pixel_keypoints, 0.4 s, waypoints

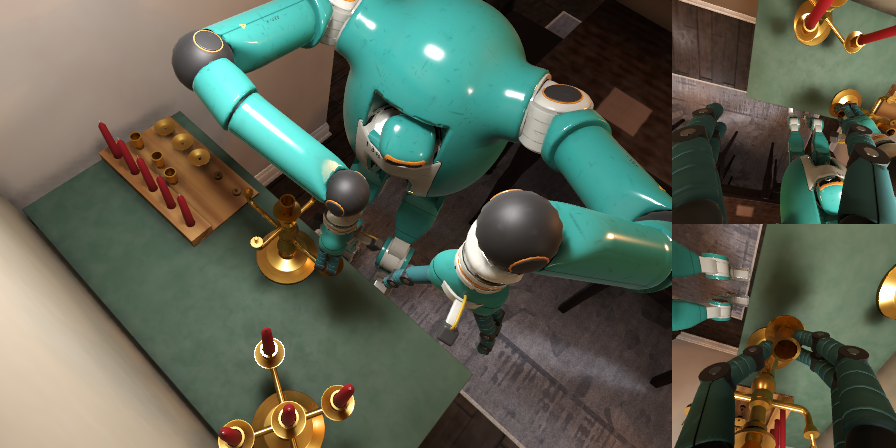R -8 62 893, -10 47 88, -34 81 -47, 20, tips 0 -19 145, 12 19 146, -12 19 147. L 139 116 605, -10 47 88, -85 -50 17, 126, tips 0 75 145, 12 -74 147, -12 -74 147. Base. Camera 1014, 10 -47 -88

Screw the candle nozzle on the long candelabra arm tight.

R504506499503544492490549506t500513495i500492497m500489496 L632579499 B500500500
